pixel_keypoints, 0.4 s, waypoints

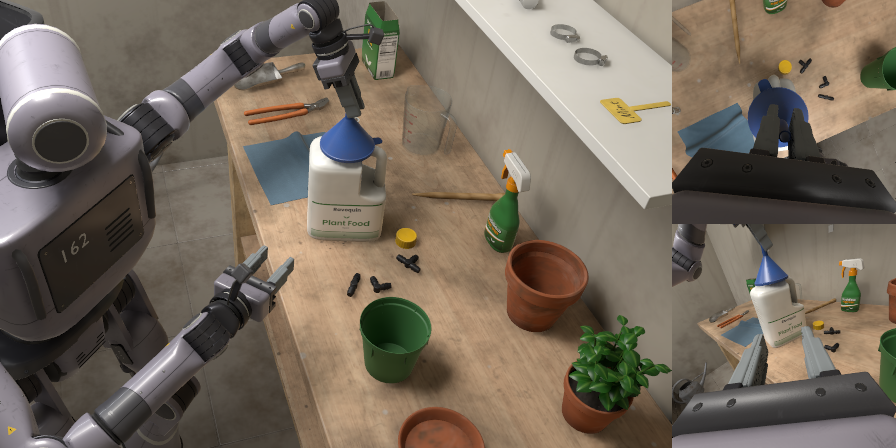R -109 66 1258, 46 -54 70, 88 37 -30, 44. L 37 -232 1405, 34 76 56, -27 65 -72, 17. Camera 2001, 5 -72 -69

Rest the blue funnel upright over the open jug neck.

R401615500424543500454564500 L497249503515335504519323501
